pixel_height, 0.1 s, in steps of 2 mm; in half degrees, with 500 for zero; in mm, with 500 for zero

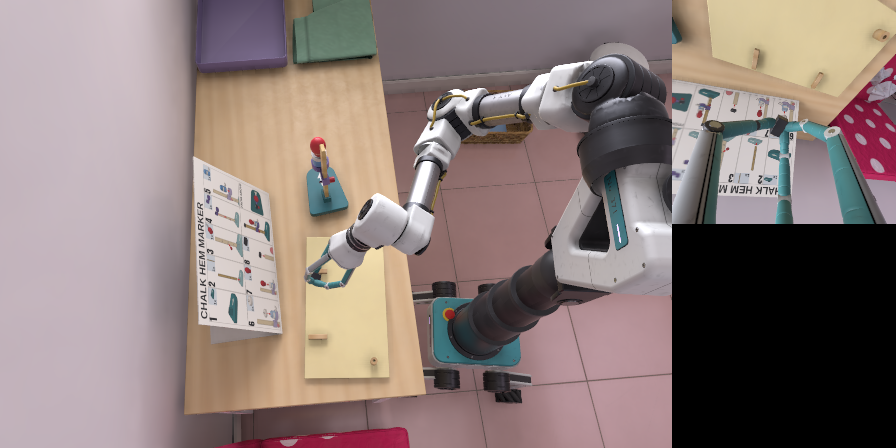R -69 1093 300, -48 86 -17, -10 -25 -96, 6, tips 0 -20 197, 3 2 199, -3 2 199. Camera 2063, -2 93 37, 100 2 0

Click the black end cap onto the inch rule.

R305262495516481505567t500538483i449470461m551470461
